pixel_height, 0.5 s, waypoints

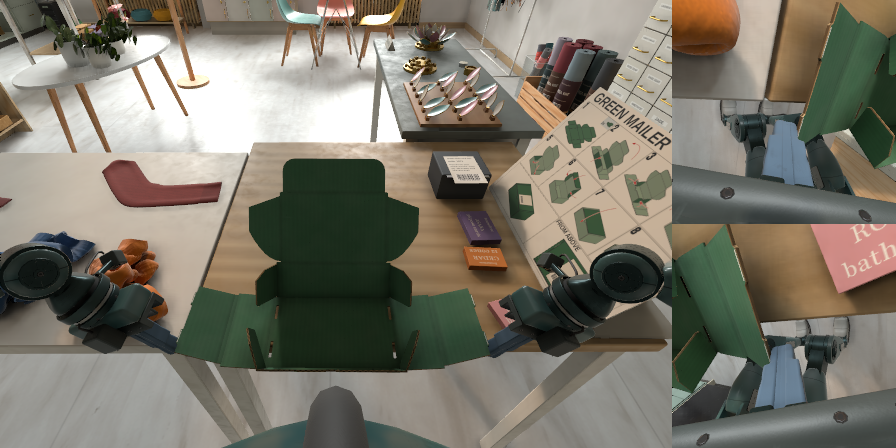R 244 491 244, -46 89 0, 89 46 -1, 0. L -257 489 248, 47 88 1, 88 -47 -1, 0. Base. Head 0 43. Camera 528, 0 68 73, 100 0 0

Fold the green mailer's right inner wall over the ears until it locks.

R457321112500498500500 L204320113500500500500 B500500500
